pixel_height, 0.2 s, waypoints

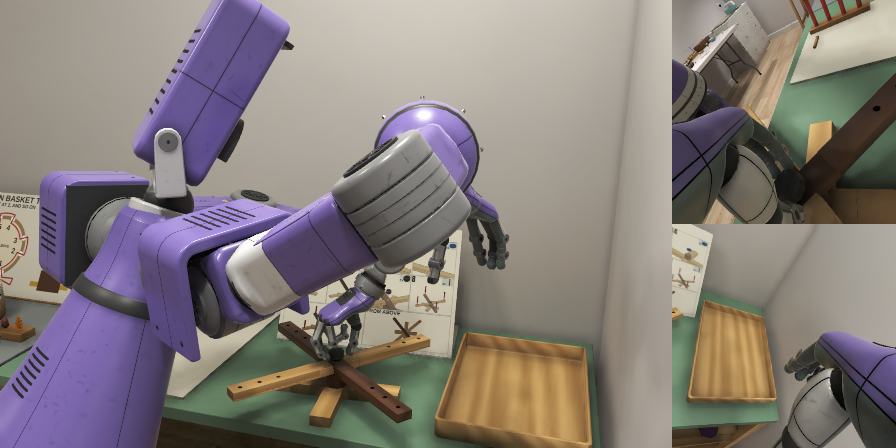R 182 318 935, 0 100 0, 76 0 65, 96, tips 15 -12 123, 21 106 124, 4 106 125, -13 107 122. L 2 603 1249, -1 100 0, 96 0 29, 36, tips 15 -22 124, 23 -73 125, 5 -73 125, -10 -42 57. Base. Camera 699, 0 26 97, 100 0 0

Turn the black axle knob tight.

R460266381 L336349096500408500504t500502500i500498500m501498500r500502508 B500500500
